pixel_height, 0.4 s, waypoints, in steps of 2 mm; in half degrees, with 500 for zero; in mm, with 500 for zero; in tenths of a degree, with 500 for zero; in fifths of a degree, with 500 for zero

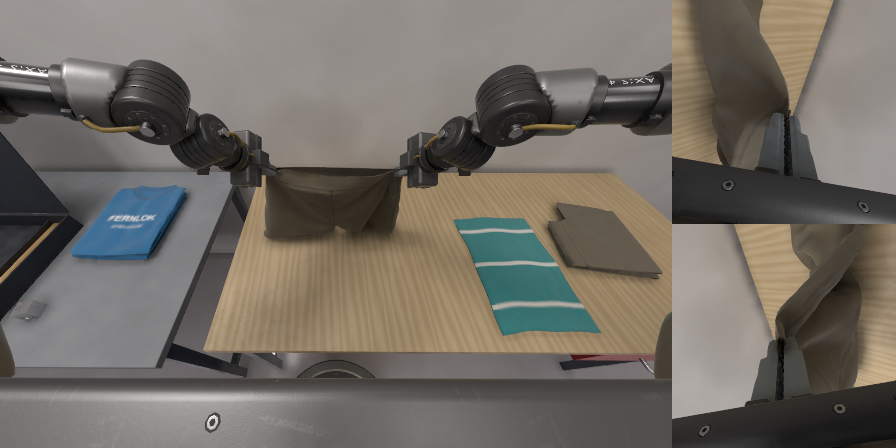R 165 377 469, -26 76 60, 0 62 -78, 3. L -169 369 464, 26 76 60, 0 -62 78, 3. Base. Head 0 52. Camera 1497, 0 79 62, 100 0 0

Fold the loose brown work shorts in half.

R398192541493500500497 L270191544493500500499 B500500500
